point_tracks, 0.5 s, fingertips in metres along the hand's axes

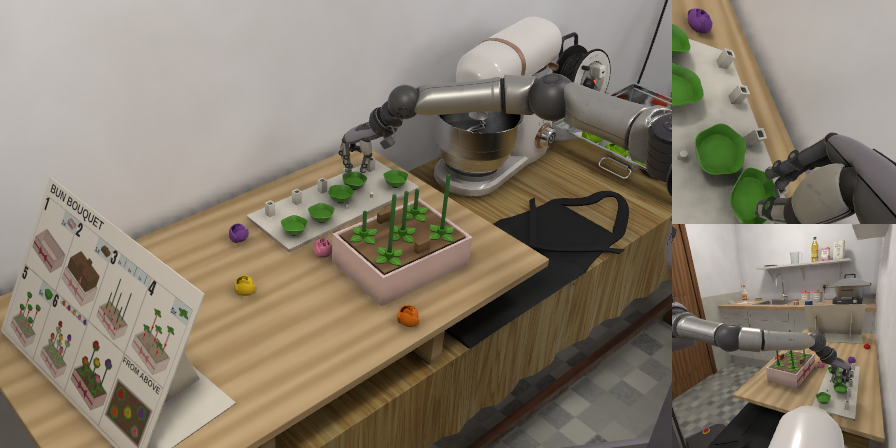R 44 -128 1819, -2 80 59, -91 -26 31, 18, tips 12 23 106, 22 53 108, 6 54 107, -8 34 53. Base. Camera 1167, 2 -80 -59
0: (356.9, 117.4, 1.748)
1: (362.7, 167.3, 1.813)
2: (346.8, 163.2, 1.825)
3 thumb: (0.012, 0.023, 0.106)
4 index: (0.022, 0.053, 0.108)
5 middle: (0.006, 0.054, 0.107)
6 ring: (-0.008, 0.034, 0.053)
base: (0.000, 0.000, 0.000)

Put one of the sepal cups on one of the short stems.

0: (355.6, 118.0, 1.749)
1: (373.0, 170.4, 1.808)
2: (334.1, 161.4, 1.833)
3 thumb: (0.013, -0.003, 0.105)
4 index: (0.020, 0.082, 0.106)
5 middle: (0.005, 0.082, 0.105)
6 ring: (-0.008, 0.034, 0.056)
